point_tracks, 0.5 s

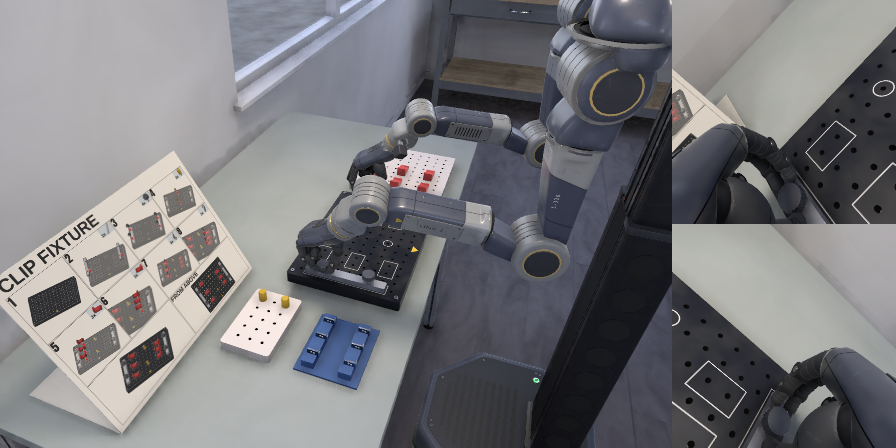R 80 -84 1258, 0 80 60, -97 -15 21, 29, tips 15 25 124, 24 69 126, 6 68 125, -10 41 61, -21 39 56. L -28 82 1029, -1 81 59, 83 33 -45, 28, tips 15 -25 124, 24 -68 125, 7 -68 125, -10 -41 62, -22 -39 55. Base. Camera 709, 1 -81 -59
0: (368.1, 148.0, 1.187)
1: (375.7, 191.4, 1.253)
2: (357.0, 188.8, 1.263)
3: (0.015, 0.025, 0.124)
4: (0.024, 0.069, 0.126)
5: (0.006, 0.068, 0.125)
6: (-0.010, 0.041, 0.061)
7: (-0.021, 0.039, 0.056)
10: (320.8, 215.5, 0.959)
11: (330.8, 266.8, 1.019)
12: (312.1, 258.3, 1.040)
13: (0.015, -0.025, 0.124)
14: (0.024, -0.068, 0.125)
15: (0.007, -0.068, 0.125)
16: (-0.010, -0.041, 0.062)
17: (-0.022, -0.039, 0.055)
base: (0.000, 0.000, 0.000)

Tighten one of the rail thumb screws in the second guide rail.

0: (367.5, 147.9, 1.187)
1: (372.9, 187.2, 1.269)
2: (358.0, 193.2, 1.246)
5: (0.006, 0.069, 0.125)
6: (-0.010, 0.040, 0.066)
7: (-0.022, 0.039, 0.059)
10: (321.5, 215.6, 0.959)
11: (333.0, 260.4, 1.036)
12: (310.7, 264.7, 1.024)
14: (0.023, -0.068, 0.126)
15: (0.007, -0.069, 0.126)
16: (-0.010, -0.040, 0.065)
17: (-0.022, -0.040, 0.058)
